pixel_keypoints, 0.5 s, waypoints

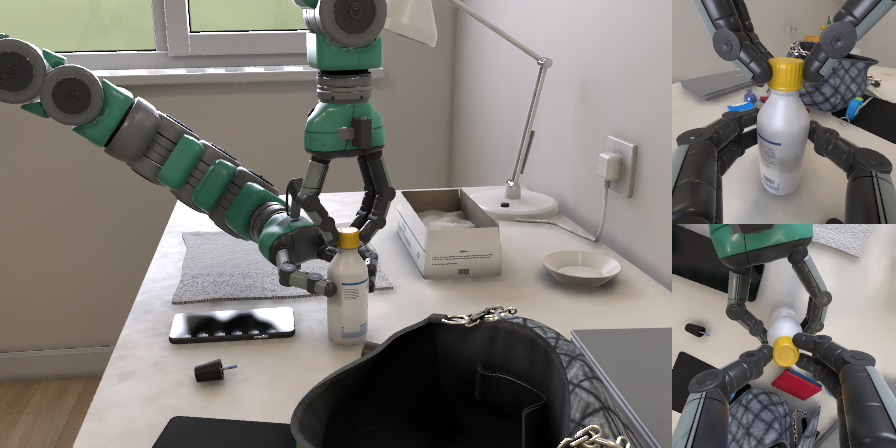R 12 6 807, 2 95 30, 88 -16 46, 18, tips 0 -18 145, 12 16 146, -12 18 146. L 12 67 827, 59 40 -70, -80 19 -57, 40, tips 0 28 145, 12 -28 146, -12 -29 147. Camera 390, -2 -95 -30

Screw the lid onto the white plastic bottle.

R509353500500507517518510485t500511496i500494498m500490497 L453521501494590507524577496t500477492i500519494m500520494
